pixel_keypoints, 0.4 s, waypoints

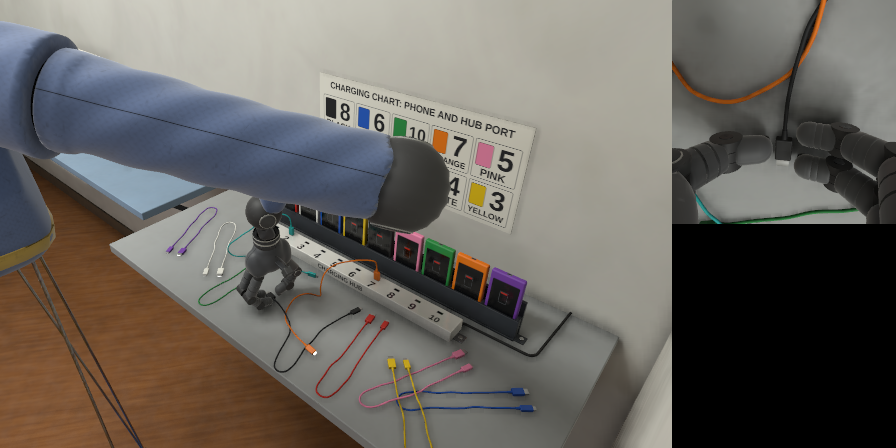R -155 176 1199, -2 77 64, -80 38 -47, 18, tips 0 -21 158, 15 20 160, -15 20 160. Base. Camera 1661, 1 -84 -54

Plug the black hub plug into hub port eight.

R432557504444603505428615502t500499501i500501500m500500500 B500500500
